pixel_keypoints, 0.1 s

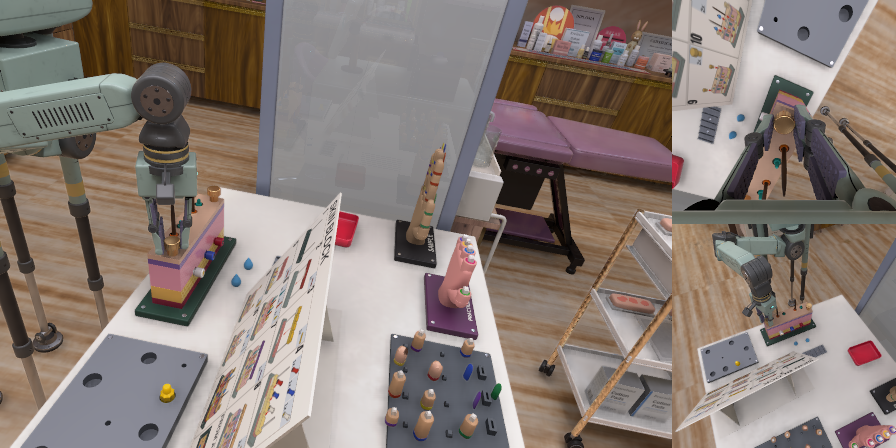R -274 23 750, -14 83 54, -96 2 -29, 25. Camera 622, 14 -83 -53

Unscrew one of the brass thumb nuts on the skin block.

R332424500348514509325525491
